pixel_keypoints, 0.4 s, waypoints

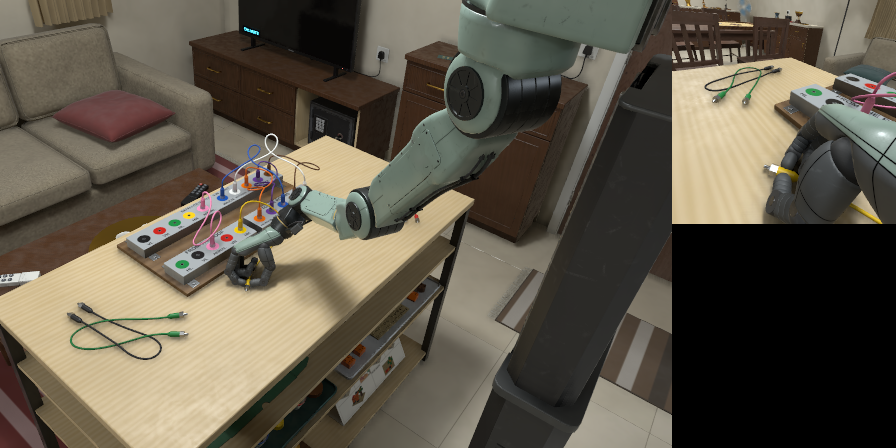R -226 161 1354, -12 99 10, -99 -12 -3, 0, tips 25 41 127, 25 66 129, 8 52 86, -14 49 76. Base. Camera 931, 9 -81 -58

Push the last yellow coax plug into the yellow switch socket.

R415519495414589494406588494t499508497i501493497m500500494r500501495 B500500500
